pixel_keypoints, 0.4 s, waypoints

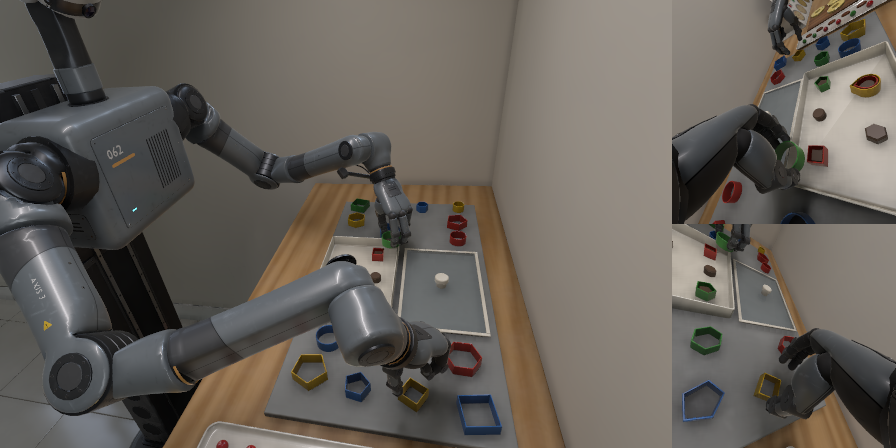R 123 240 605, 9 85 52, 78 -38 49, 54, tips 17 11 124, 27 82 125, 6 82 125, -13 40 66. L 136 29 939, 10 84 53, -41 -45 79, 40, tips 17 -18 123, 26 -74 124, 6 -74 125, -13 -42 57. Base. Camera 606, -9 -85 -53

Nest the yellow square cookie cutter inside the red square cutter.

R577647509560751500589702515t500500500i500500500m500500500r500500500 L509485420513542422514560429t501489498i500505499m500505498r500501500 B500500500
